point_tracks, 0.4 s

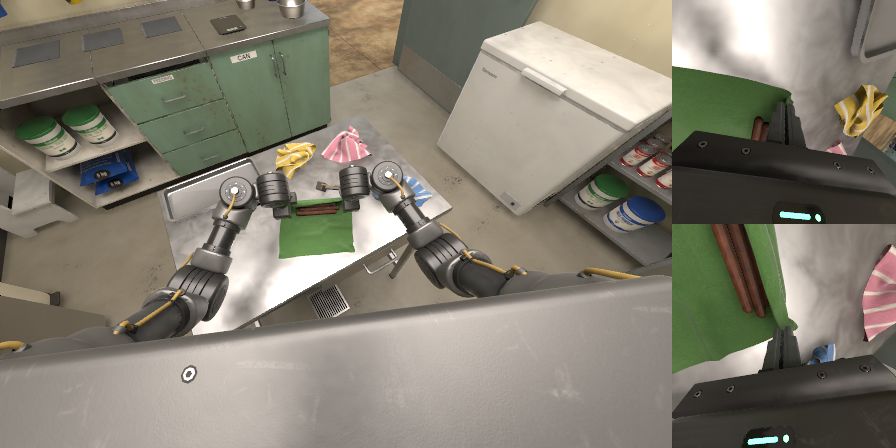R 35 -85 801, -5 8 100, -11 -99 7, 2. L -167 -63 789, -6 9 99, -12 -99 8, 2. Base. Head -7 60. Camera 1534, 0 -50 -87
0: (349.3, 190.4, 0.682)
1: (345.7, 201.1, 0.800)
2: (345.0, 194.8, 0.802)
10: (278.6, 197.1, 0.670)
11: (284.8, 200.9, 0.790)
12: (285.5, 207.3, 0.788)
base: (0.000, 0.000, 0.000)
head: (-0.122, 1.050)

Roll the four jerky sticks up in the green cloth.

0: (350.3, 201.3, 0.686)
1: (346.2, 207.9, 0.806)
2: (345.6, 201.8, 0.806)
10: (280.0, 208.3, 0.675)
11: (285.7, 208.0, 0.795)
12: (286.4, 214.1, 0.794)
